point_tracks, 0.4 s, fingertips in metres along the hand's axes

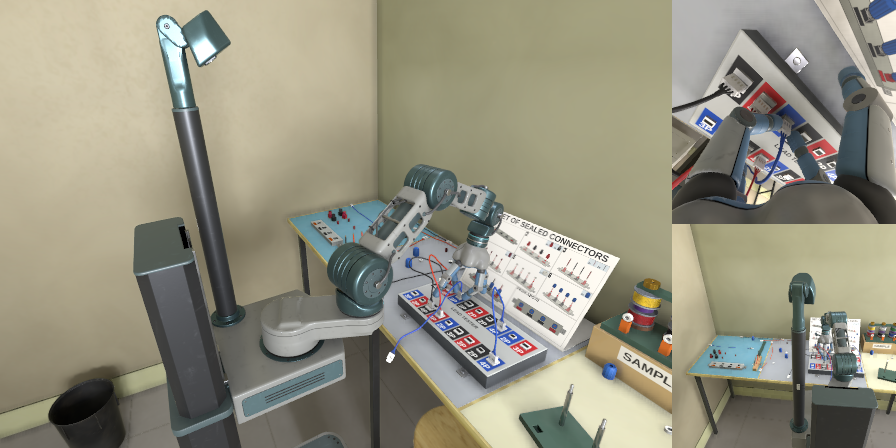R 387 209 1129, -18 94 29, 42 34 -84, 15, tips 0 -16 156, 98 0 155, 0 19 158, -98 0 155. Base. Camera 731, -5 -91 -40
0: (471.3, 255.0, 1.094)
1: (455.9, 287.5, 1.144)
2: (464.1, 293.2, 1.114)
3 thumb: (0.000, -0.016, 0.156)
4 index: (0.098, 0.000, 0.155)
5 middle: (0.000, 0.019, 0.158)
6 ring: (-0.098, 0.000, 0.155)
base: (0.000, 0.000, 0.000)

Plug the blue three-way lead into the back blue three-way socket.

0: (472.6, 246.4, 1.082)
1: (460.2, 278.8, 1.141)
2: (469.5, 285.0, 1.108)
3 thumb: (0.000, -0.018, 0.156)
4 index: (0.101, 0.000, 0.153)
5 middle: (0.000, 0.021, 0.158)
6 ring: (-0.101, 0.000, 0.153)
